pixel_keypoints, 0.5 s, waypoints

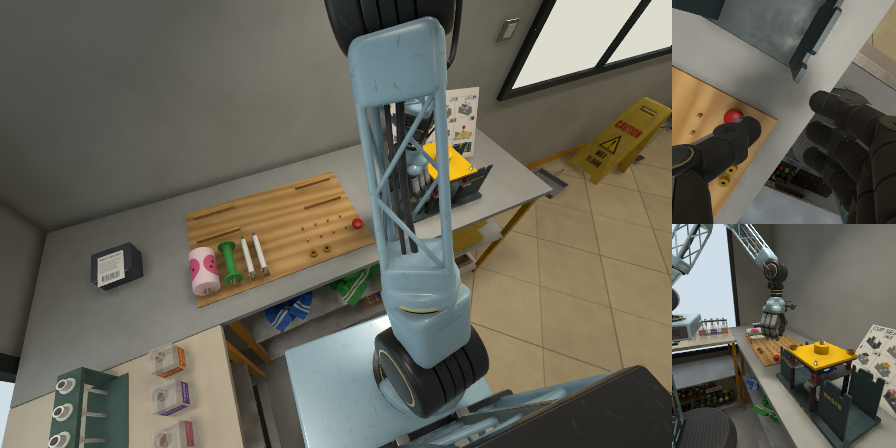R 212 -115 921, 1 60 80, 77 50 -39, 42, tips 0 -34 176, 30 31 178, 0 31 178, -30 32 178. Base. Head -19 53. Camera 889, 0 -60 -80

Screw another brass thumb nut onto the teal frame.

R547422502531464489553464515t500501499i500500500m500500500r500500500
